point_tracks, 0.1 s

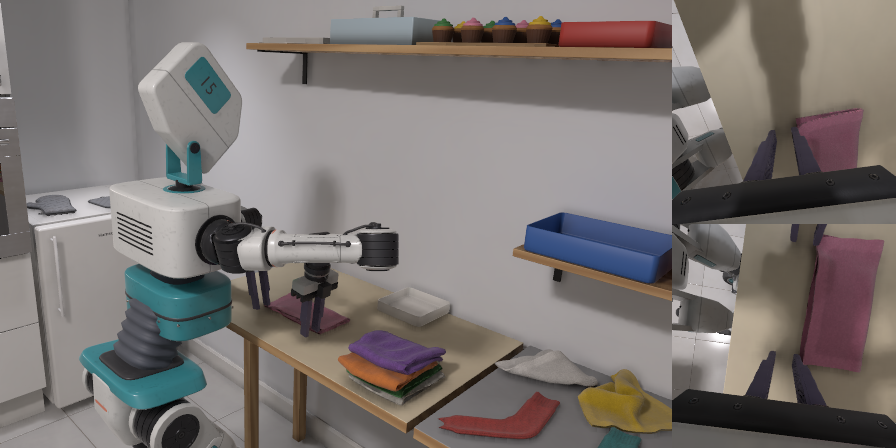R -70 288 1533, -11 91 40, 70 -21 68, 31. L -225 238 1684, 12 97 19, 70 -22 68, 28. Base. Camera 1514, 4 -96 -28
0: (313.5, 290.2, 1.485)
1: (302.5, 331.2, 1.515)
2: (316.0, 324.8, 1.550)
10: (254.5, 263.8, 1.661)
11: (266.6, 299.7, 1.700)
12: (253.9, 304.7, 1.667)
base: (0.000, 0.000, 0.000)

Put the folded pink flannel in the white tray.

0: (313.4, 288.4, 1.486)
1: (302.7, 329.9, 1.514)
2: (315.4, 323.1, 1.551)
10: (253.8, 261.7, 1.664)
11: (265.4, 297.8, 1.701)
12: (252.7, 302.5, 1.668)
